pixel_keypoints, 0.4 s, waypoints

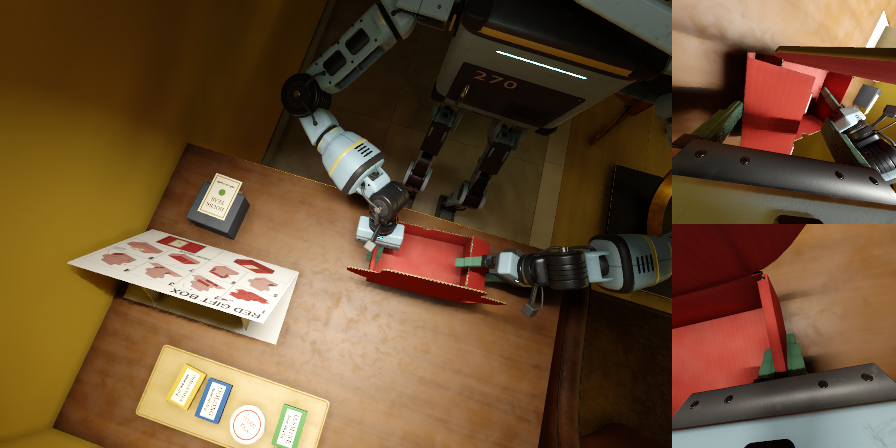R 98 88 1071, -11 68 72, -97 -22 6, 9. L 334 111 974, -61 10 79, -76 -36 -54, 110. Base. Camera 1074, 0 -29 -96

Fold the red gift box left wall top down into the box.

R544502505539550504532547503 L683570510623557500640574493 B500500500
